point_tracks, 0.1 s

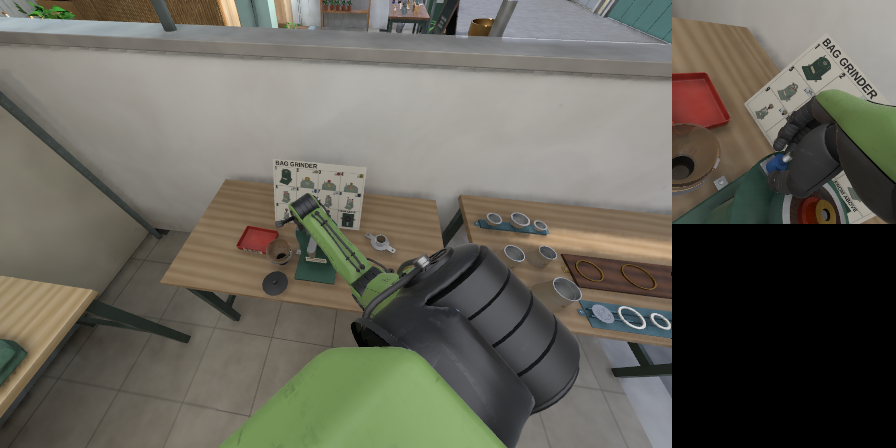R -138 -1 838, 0 60 80, -37 -74 56, 24, tips 15 27 124, 24 66 125, 6 66 125, -10 40 66. Base. Head -40 53. Camera 893, 0 -60 -80
0: (293.4, 201.1, 0.742)
1: (299.8, 227.2, 0.826)
2: (296.5, 218.6, 0.850)
3: (0.015, 0.027, 0.124)
4: (0.024, 0.066, 0.125)
5: (0.006, 0.066, 0.125)
6: (-0.010, 0.040, 0.066)
base: (0.000, 0.000, 0.000)
head: (-0.699, 0.929)

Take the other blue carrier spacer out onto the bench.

0: (293.9, 202.2, 0.744)
1: (299.8, 227.2, 0.831)
2: (297.1, 220.1, 0.851)
3: (0.015, 0.031, 0.124)
4: (0.024, 0.061, 0.125)
5: (0.006, 0.061, 0.125)
6: (-0.010, 0.040, 0.065)
head: (-0.696, 0.929)
